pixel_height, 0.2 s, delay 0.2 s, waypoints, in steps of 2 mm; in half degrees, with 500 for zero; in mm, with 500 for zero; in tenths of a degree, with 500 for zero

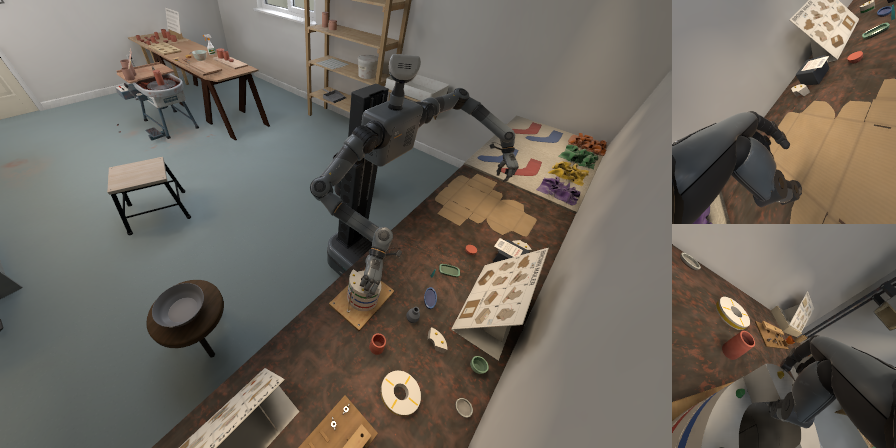R 158 971 576, -32 91 -26, -13 -31 -94, 21, tips 16 21 123, 26 71 125, 6 45 64, -14 43 56. L 1012 952 1334, 0 100 -5, -30 5 95, 31, tips 16 -14 123, 26 -78 125, 6 -44 75, -13 -40 66. Base. Camera 1859, 3 72 69, 100 -4 0

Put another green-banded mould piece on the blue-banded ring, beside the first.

R366289443501501501498t500499500i500501500m500500500r500500500 L502176453500500500499t500500500i500500500m500500500r500500500 B500500500
